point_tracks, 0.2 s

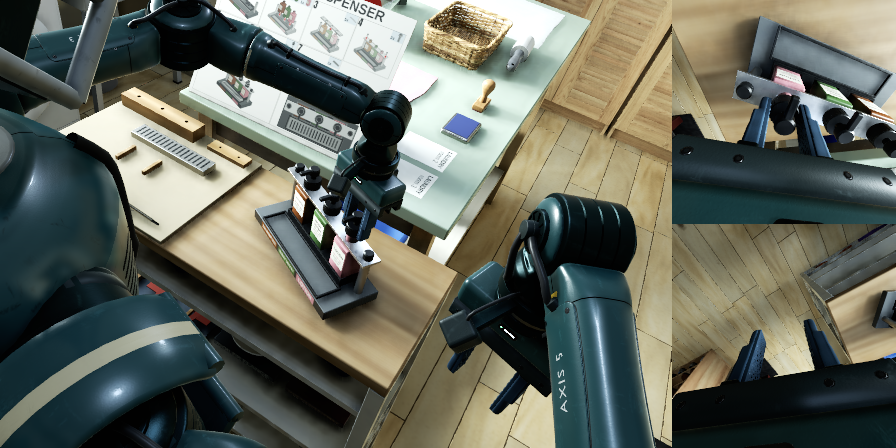R 147 158 542, -17 71 69, -65 -60 46, 46. L 33 3 873, -17 71 68, -60 -63 50, 30. Base. Camera 1536, 16 -71 -69
0: (528.4, 308.2, 0.459)
1: (505.3, 403.3, 0.527)
2: (454.8, 355.7, 0.557)
10: (371.3, 167.4, 0.791)
11: (345.9, 215.1, 0.886)
12: (364.9, 234.2, 0.861)
base: (0.000, 0.000, 0.000)

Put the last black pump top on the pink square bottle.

0: (528.3, 308.0, 0.459)
1: (505.1, 403.2, 0.527)
2: (454.6, 355.6, 0.557)
10: (370.5, 170.6, 0.795)
11: (350.8, 223.3, 0.882)
12: (358.5, 231.1, 0.872)
